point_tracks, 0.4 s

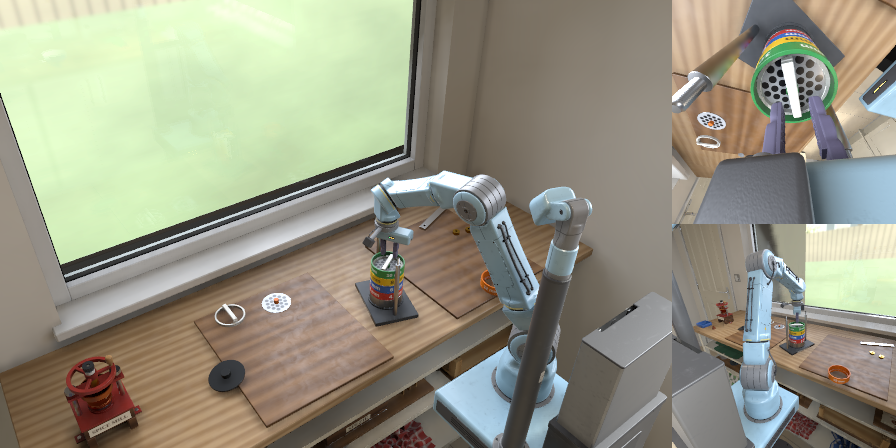R 148 81 1742, 1 83 56, 91 23 -36, 26. Base. Camera 1241, -1 -83 -56
0: (385.9, 216.5, 1.675)
1: (377.3, 248.1, 1.750)
2: (391.5, 251.8, 1.734)
base: (0.000, 0.000, 0.000)

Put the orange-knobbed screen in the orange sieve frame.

0: (382.7, 188.3, 1.668)
1: (374.1, 221.2, 1.743)
2: (388.4, 224.7, 1.727)
